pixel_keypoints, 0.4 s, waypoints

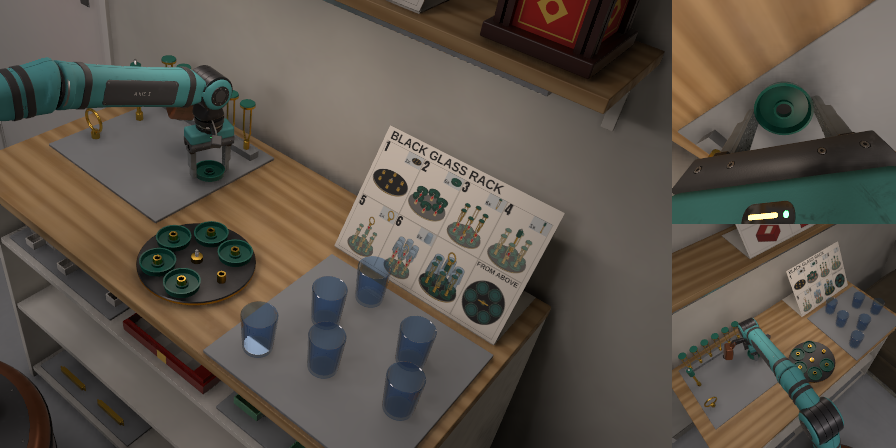R -313 -138 1749, -11 77 63, -84 26 -47, 75. Base. Camera 1064, 11 -77 -63

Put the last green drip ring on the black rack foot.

R378385406398451402359450418 B500500500
